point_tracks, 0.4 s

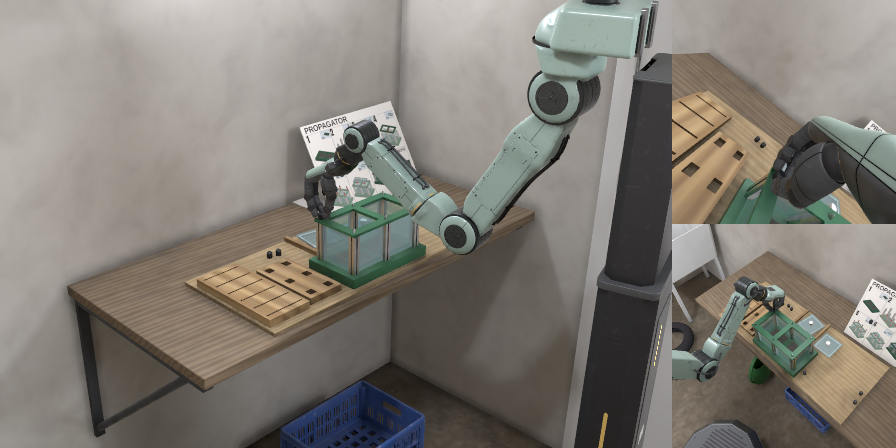R -36 -33 2186, 1 91 41, -70 -29 65, 7, tips 20 42 149, 31 71 150, 7 66 149, -13 52 67. Base. Camera 1913, 0 -91 -41
0: (320.5, 167.5, 2.136)
1: (324.8, 211.7, 2.177)
2: (317.7, 208.8, 2.194)
3: (0.020, 0.042, 0.149)
4: (0.031, 0.071, 0.150)
5: (0.007, 0.066, 0.149)
6: (-0.013, 0.052, 0.067)
base: (0.000, 0.000, 0.000)

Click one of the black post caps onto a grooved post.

0: (320.8, 167.8, 2.137)
1: (327.4, 212.9, 2.172)
2: (315.9, 208.3, 2.200)
3: (0.020, 0.035, 0.148)
4: (0.031, 0.080, 0.149)
5: (0.007, 0.078, 0.149)
6: (-0.013, 0.050, 0.073)
